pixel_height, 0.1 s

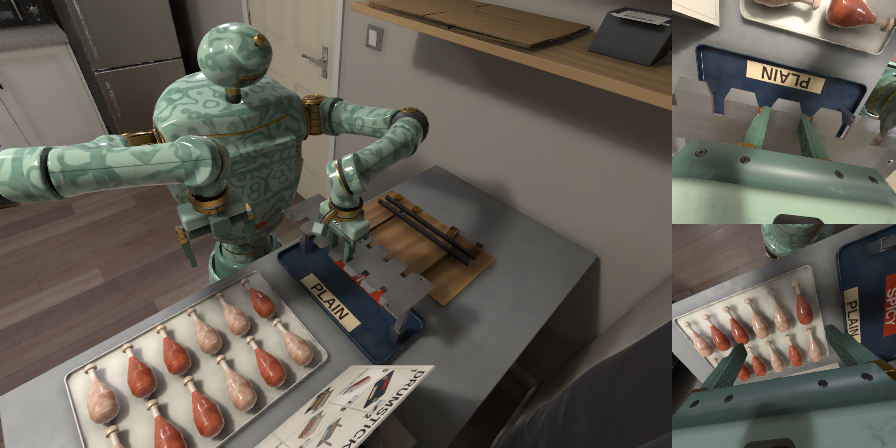R -201 517 467, 0 100 0, 83 0 56, 110. L 45 575 524, 0 100 0, -65 0 76, 39. Base. Camera 754, 4 68 73, 100 -6 0

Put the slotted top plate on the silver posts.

R221247237 L340252174500500500461 B500500500
